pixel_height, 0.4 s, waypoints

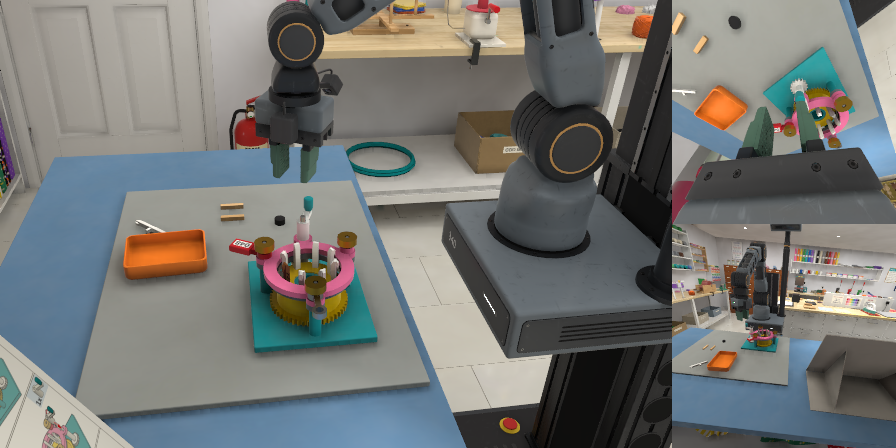R -48 402 819, -1 100 1, 95 1 -32, 30. Base. Camera 573, 1 52 86, 100 -3 0

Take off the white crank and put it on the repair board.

R302203136499484499500
